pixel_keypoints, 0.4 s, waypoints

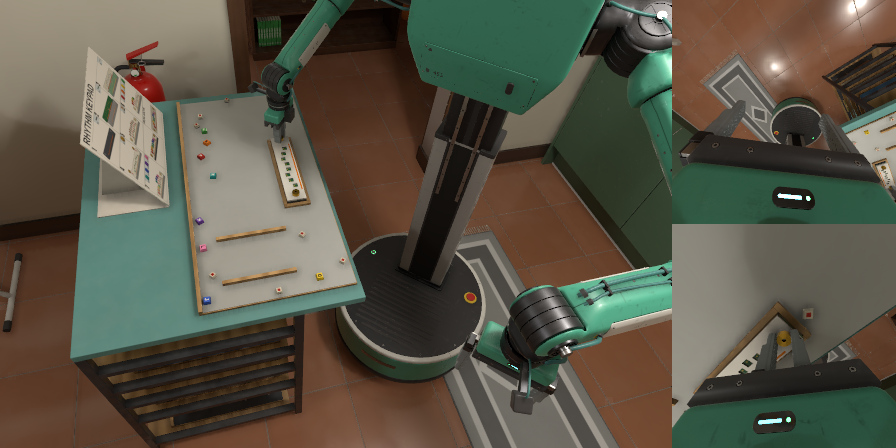R -177 -277 1510, -6 63 78, 34 -72 61, 20. L 263 257 792, -6 63 78, -87 -41 26, 110. Base. Camera 1063, 6 -63 -78

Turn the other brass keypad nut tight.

R442321499439370504448366495 L683684500 B500500500
